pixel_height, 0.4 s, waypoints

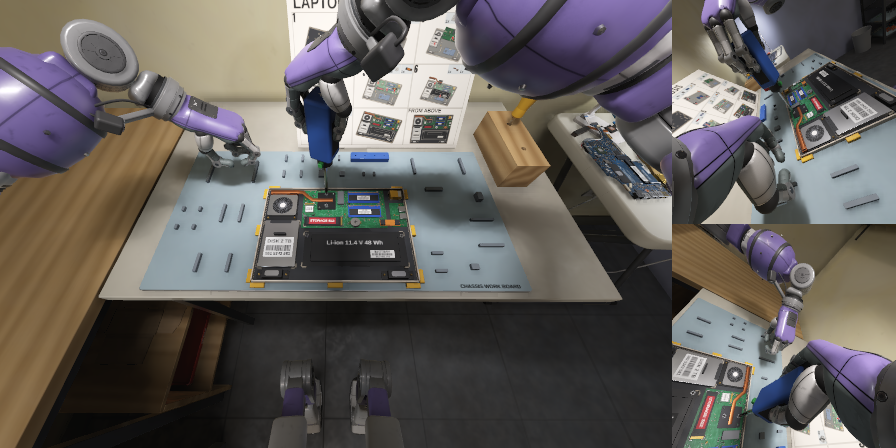R -23 229 305, 5 99 11, -90 -1 43, 36, tips 15 21 124, 21 71 125, 4 72 126, -12 70 122. L -200 342 335, 0 100 0, -99 0 -17, 4, tips 17 -33 107, 18 -61 108, 7 -43 74, -10 -40 66. Base. Head 0 60. Camera 421, 0 87 50, 100 0 0

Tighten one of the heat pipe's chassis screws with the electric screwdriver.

R320131185499500500485t502542483i499475492m500486496r501493498 L238165080501499500501t500500500i500500500m500500500r500500500 B500500500 E495497
